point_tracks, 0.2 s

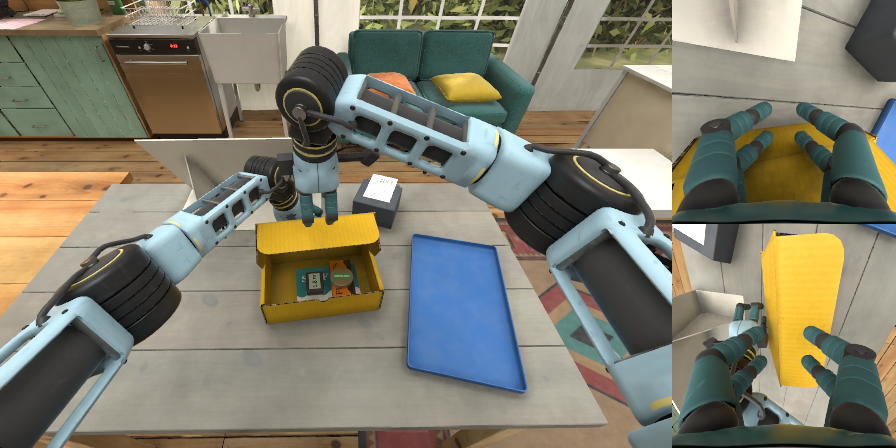R -33 -32 514, -3 53 85, 13 84 -53, 40, tips 19 -28 131, 19 28 131, -19 28 131, -19 -28 131. L -70 18 739, 27 51 82, 95 -30 -12, 24, tips 19 20 131, 19 -20 131, -19 -20 131, -19 20 131. Base. Head -6 46. Camera 1395, 1 -70 -71
0: (314.5, 154.7, 0.413)
1: (314.5, 191.4, 0.530)
2: (318.0, 219.2, 0.499)
3: (0.019, -0.028, 0.131)
4: (0.019, 0.028, 0.131)
5: (-0.019, 0.028, 0.131)
6: (-0.019, -0.028, 0.131)
10: (287.9, 203.2, 0.641)
11: (315.2, 227.6, 0.736)
12: (298.7, 233.0, 0.742)
13: (0.019, 0.020, 0.131)
14: (0.019, -0.020, 0.131)
15: (-0.019, -0.020, 0.131)
16: (-0.019, 0.020, 0.131)
base: (0.000, 0.000, 0.000)
head: (-0.101, 0.800)

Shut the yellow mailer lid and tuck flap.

0: (314.3, 154.1, 0.413)
1: (314.3, 190.9, 0.530)
2: (317.8, 218.6, 0.499)
13: (0.018, 0.021, 0.131)
15: (-0.019, -0.021, 0.131)
16: (-0.019, 0.021, 0.131)
